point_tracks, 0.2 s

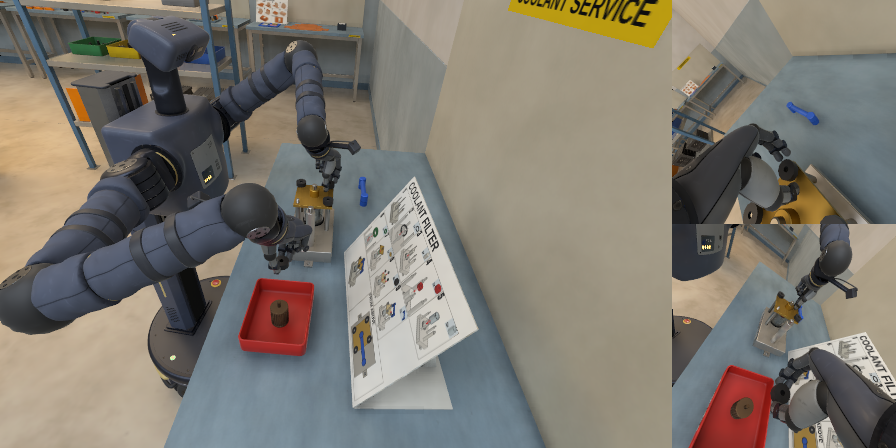R -107 72 630, -6 78 62, 32 -57 76, 22, tips 15 27 124, 23 64 126, 7 64 126, -10 43 56, -22 42 51. L -18 -121 953, -7 78 62, -35 57 -75, 38, tips 15 -20 124, 24 -73 126, 6 -73 125, -10 -40 66, -21 -39 59. Base. Camera 1497, 6 -78 -62
0: (277.4, 210.2, 0.556)
1: (275.3, 267.0, 0.614)
2: (285.0, 252.9, 0.646)
3: (0.015, 0.027, 0.124)
4: (0.023, 0.064, 0.126)
5: (0.007, 0.064, 0.126)
6: (-0.010, 0.043, 0.056)
7: (-0.022, 0.042, 0.051)
10: (331.2, 144.2, 0.878)
11: (325.1, 186.8, 0.931)
12: (332.2, 177.5, 0.975)
13: (0.015, -0.020, 0.124)
14: (0.024, -0.073, 0.126)
15: (0.006, -0.073, 0.125)
16: (-0.010, -0.040, 0.066)
17: (-0.021, -0.039, 0.059)
base: (0.000, 0.000, 0.000)

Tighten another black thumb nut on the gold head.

0: (277.4, 209.8, 0.556)
1: (277.1, 264.1, 0.620)
2: (283.3, 255.1, 0.640)
3: (0.016, 0.045, 0.119)
4: (0.021, 0.053, 0.123)
5: (0.007, 0.057, 0.123)
7: (-0.021, 0.042, 0.051)
10: (331.5, 144.0, 0.877)
11: (329.5, 186.4, 0.932)
12: (328.6, 177.7, 0.970)
13: (0.015, -0.025, 0.124)
14: (0.024, -0.068, 0.126)
15: (0.006, -0.068, 0.125)
17: (-0.021, -0.039, 0.058)
